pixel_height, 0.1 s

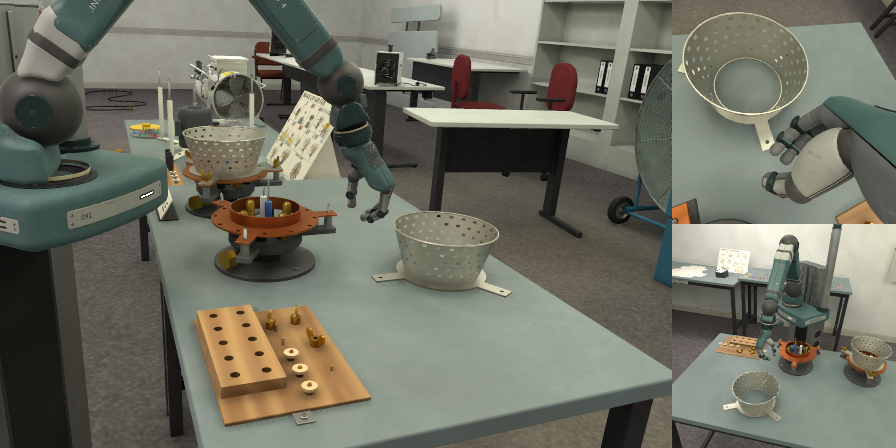R 61 326 1052, -24 87 42, 79 43 -43, 19, tips 15 30 124, 24 63 125, 6 64 125. Base. Camera 459, 2 32 95, 100 -5 0

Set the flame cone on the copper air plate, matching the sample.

R377212130502517506501t500500500i500500500m500500500 B500500500
